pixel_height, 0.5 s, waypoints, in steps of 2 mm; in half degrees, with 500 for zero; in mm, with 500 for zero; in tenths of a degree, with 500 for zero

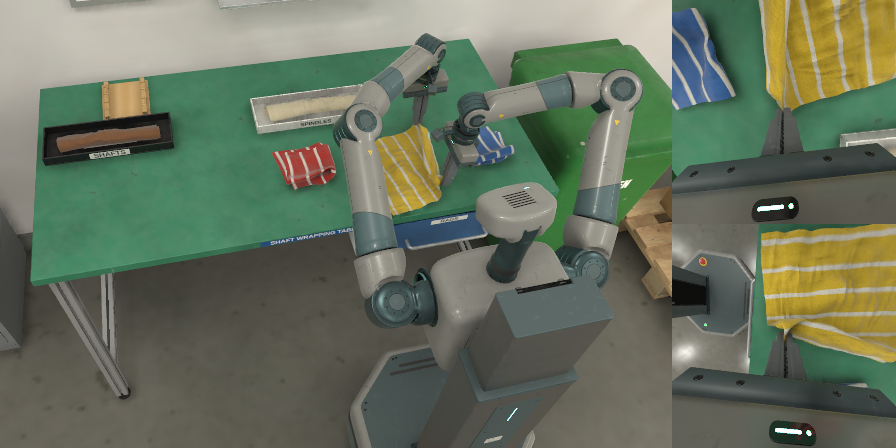R 366 1287 1139, -9 100 -1, -23 -1 97, 2. L 307 1286 1376, 3 100 3, -97 3 -24, 2. Base. Camera 2195, 4 80 60, 100 -5 0

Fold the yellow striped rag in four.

R453184439502500490498 L425124440498500503498 B500500500
